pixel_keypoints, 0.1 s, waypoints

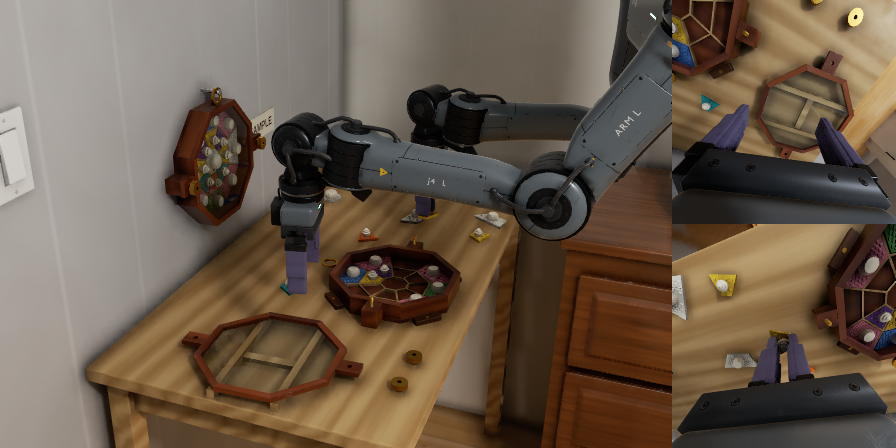R 178 -34 1602, 0 91 42, -47 37 -80, 15. L -49 70 1244, 0 91 41, -15 41 -90, 94. Base. Camera 719, 0 -91 -42

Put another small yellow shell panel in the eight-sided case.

R582403467581487464577493472 L466459500460592500474542500 B500500500
